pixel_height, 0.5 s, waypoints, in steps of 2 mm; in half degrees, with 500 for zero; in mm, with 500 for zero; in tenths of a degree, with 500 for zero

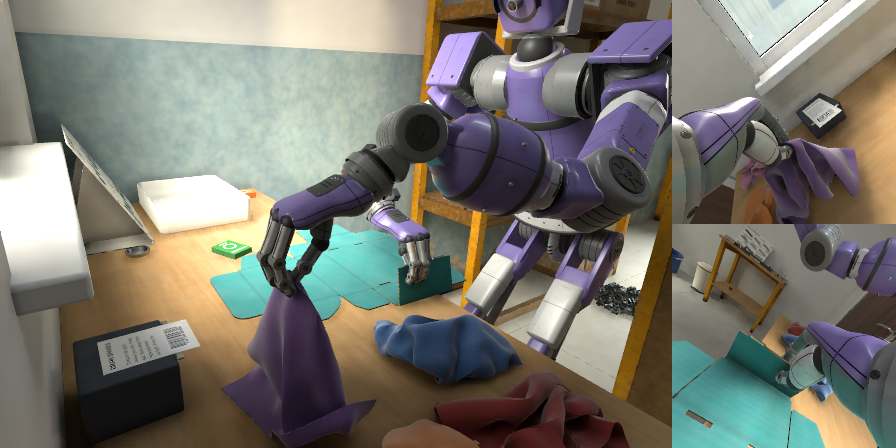R 165 364 752, 19 95 -25, 54 -31 -78, 0, tips 15 40 124, 20 52 125, 4 52 125, -12 52 121. L -50 231 465, -21 97 -9, 89 22 40, 0, tips 16 -43 122, 20 -58 124, 4 -57 124, -13 -56 122. Base. Camera 1155, 1 33 94, 100 -2 0

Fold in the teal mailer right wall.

R416275396500500500500t502524489i499480489m500497499r500499499 L291343414502500493501t501489496i500509497m500502499r500500500 B500500500
